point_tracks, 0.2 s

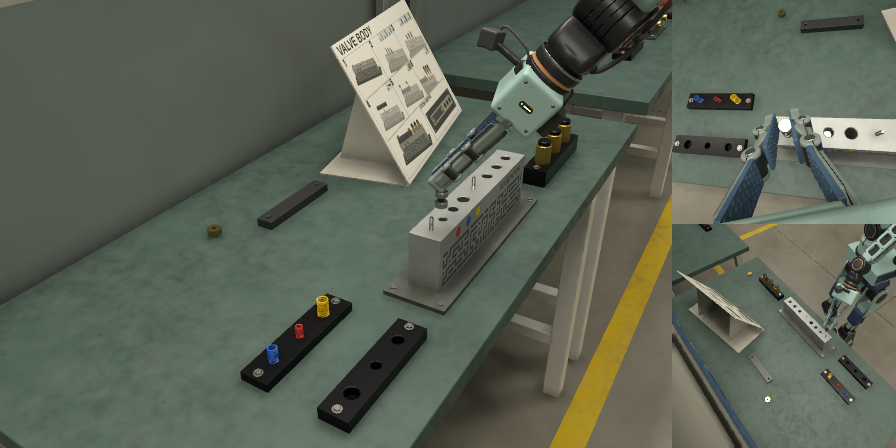R 149 -69 860, -56 59 58, 31 -50 81, 16. Base. Camera 1410, -5 -86 -51
0: (508.7, 111.0, 0.790)
1: (442.6, 178.0, 0.845)
2: (447.2, 166.5, 0.874)
base: (0.000, 0.000, 0.000)

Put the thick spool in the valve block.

0: (519.0, 105.9, 0.829)
1: (455.5, 167.3, 0.891)
2: (459.3, 159.3, 0.913)
